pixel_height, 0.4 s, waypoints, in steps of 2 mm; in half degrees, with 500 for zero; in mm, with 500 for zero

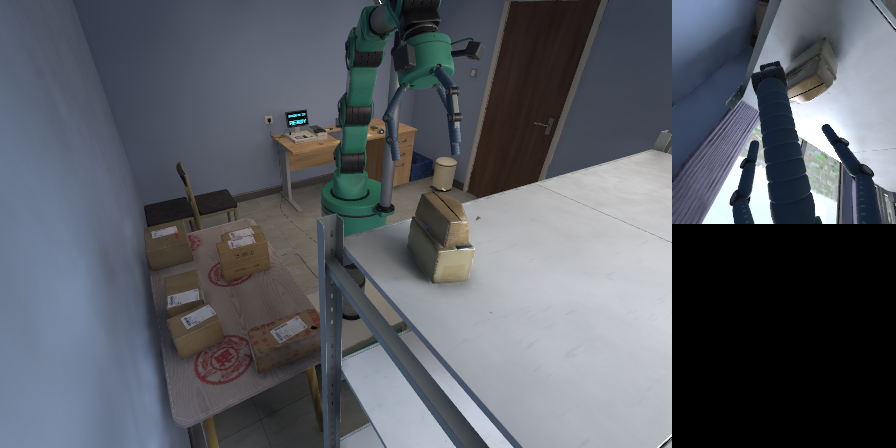R 183 222 597, 12 84 -53, -18 55 82, 128. Camera 1190, 0 53 85, 100 0 0

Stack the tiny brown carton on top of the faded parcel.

R428148489501500500500
